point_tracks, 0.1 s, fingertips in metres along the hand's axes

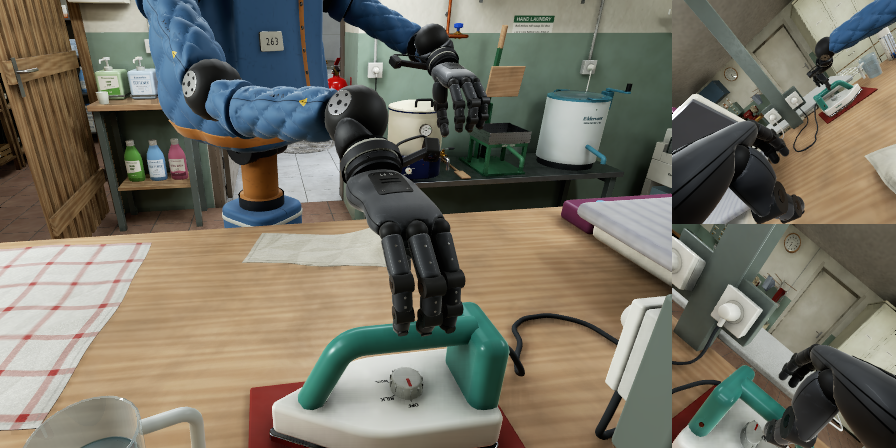R 79 78 414, 8 99 10, 23 7 -97, 57, tips 16 10 123, 27 83 125, 6 84 124, -16 83 121. L 229 -189 842, 8 99 9, -24 -7 97, 57, tips 17 -10 123, 27 -83 125, 6 -84 124, -16 -84 121. Camera 399, 0 -91 -42
0: (409.5, 178.2, 0.402)
1: (402.7, 294.9, 0.451)
2: (436.3, 315.9, 0.376)
3 thumb: (0.016, 0.010, 0.123)
4 index: (0.027, 0.083, 0.125)
5 middle: (0.006, 0.084, 0.124)
6 ring: (-0.016, 0.083, 0.121)
10: (449.3, 62.1, 0.831)
11: (443.4, 128.4, 0.879)
12: (463.2, 122.6, 0.805)
13 thumb: (0.017, -0.010, 0.123)
14 index: (0.027, -0.083, 0.125)
15 middle: (0.006, -0.084, 0.124)
16 ring: (-0.016, -0.084, 0.121)

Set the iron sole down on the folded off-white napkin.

0: (412.7, 205.8, 0.404)
1: (405.8, 319.2, 0.453)
2: (440.1, 344.8, 0.377)
3 thumb: (0.017, 0.009, 0.123)
4 index: (0.027, 0.084, 0.125)
6 ring: (-0.016, 0.084, 0.121)
10: (449.1, 62.1, 0.831)
11: (443.2, 128.4, 0.880)
12: (463.0, 122.6, 0.805)
14 index: (0.027, -0.084, 0.125)
